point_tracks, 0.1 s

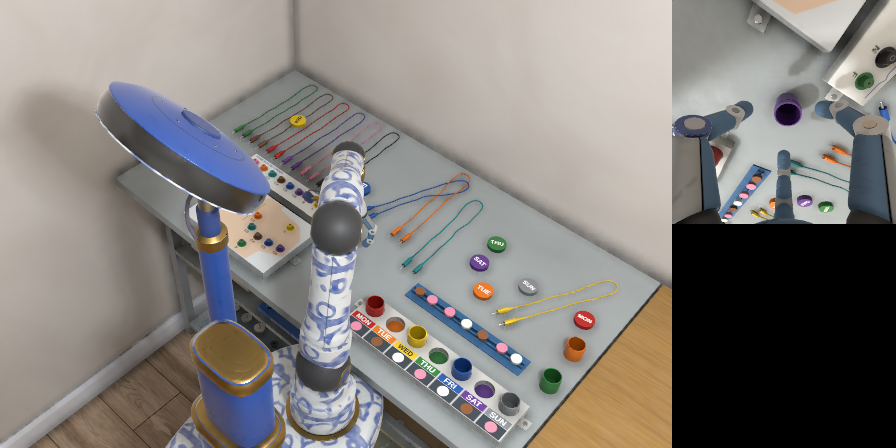R 22 34 1912, -2 69 72, 68 -52 52, 79, tips 0 -47 146, 41 24 146, -42 24 147. Base. Camera 1487, 2 -69 -73
0: (345.8, 201.1, 1.826)
1: (330.0, 248.6, 1.886)
2: (358.3, 226.3, 1.938)
3: (0.000, -0.047, 0.146)
4: (0.041, 0.024, 0.146)
5: (-0.042, 0.024, 0.147)
base: (0.000, 0.000, 0.000)

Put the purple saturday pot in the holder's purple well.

0: (346.3, 205.2, 1.839)
1: (332.5, 250.7, 1.904)
2: (356.8, 231.5, 1.948)
3: (0.000, -0.039, 0.146)
4: (0.034, 0.019, 0.146)
5: (-0.034, 0.020, 0.147)
